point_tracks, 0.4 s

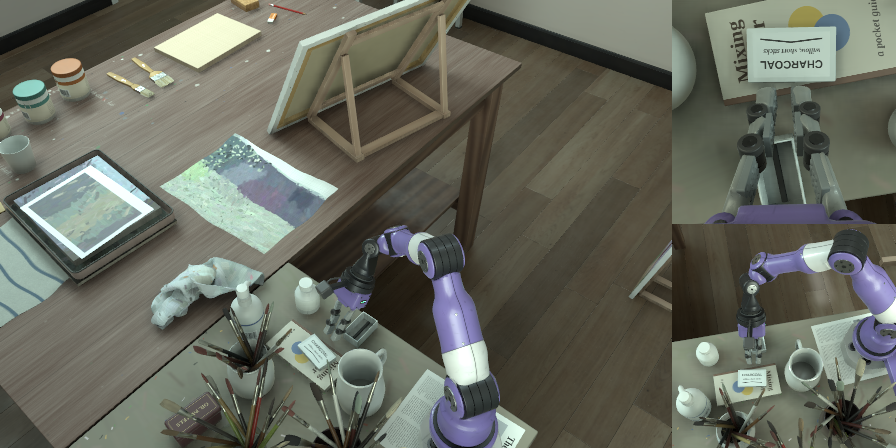R -5 220 1288, -39 85 36, -65 -53 54, 10. Camera 1142, -3 -69 -72
0: (355.8, 282.5, 1.245)
1: (337.3, 334.3, 1.280)
2: (327.8, 325.2, 1.297)

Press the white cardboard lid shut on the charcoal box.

0: (347.6, 288.4, 1.242)
1: (338.8, 351.2, 1.258)
2: (308.3, 319.3, 1.314)
